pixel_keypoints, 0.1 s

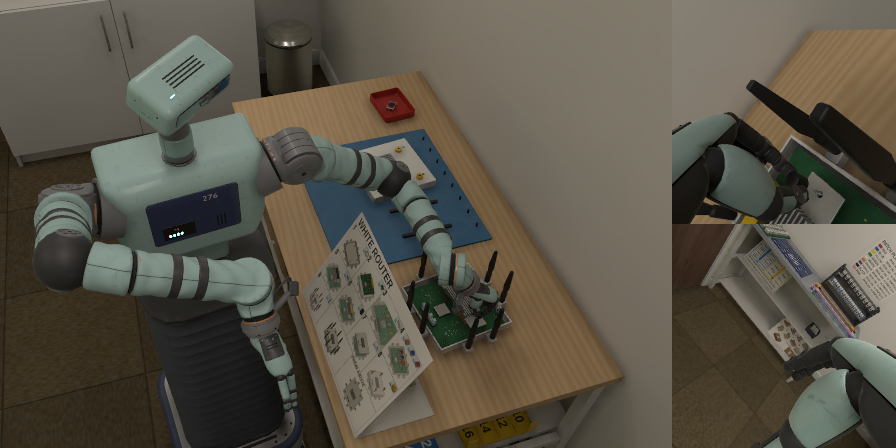R -97 279 1167, -2 67 74, 40 69 -61, 81, tips 13 -10 103, 18 89 104, 3 90 105. L 353 218 1606, -3 66 75, -99 10 -12, 2, tips 13 -29 104, 14 -50 105, 5 -38 53. Base. Camera 1405, 2 -67 -74

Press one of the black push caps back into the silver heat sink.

R442680500435698500455769500 L652588500639632500644630500t501487496i501511496m500501501 B500500500
